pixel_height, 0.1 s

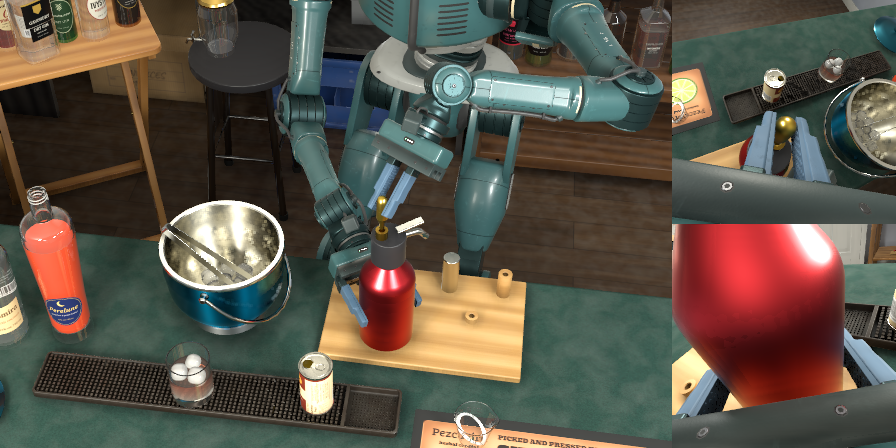R 73 1383 1218, 42 26 -87, -90 0 -44, 90. L 58 1151 1220, -47 70 -53, -75 -1 66, 17. Base. Camera 1467, -1 70 72, 100 1 0

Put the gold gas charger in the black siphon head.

R388307084500500500494 L382206311500500500494
